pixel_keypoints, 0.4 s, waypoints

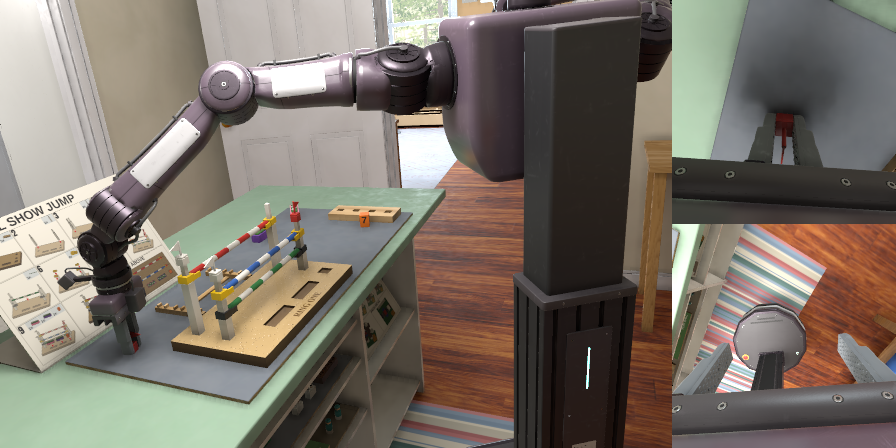R 430 -268 1400, 11 93 34, 98 -16 10, 110. L -392 230 1067, 11 93 34, 15 -36 92, 17. Base. Camera 1379, -11 -93 -34

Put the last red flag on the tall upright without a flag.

R669266500 L286536497304616495298628500
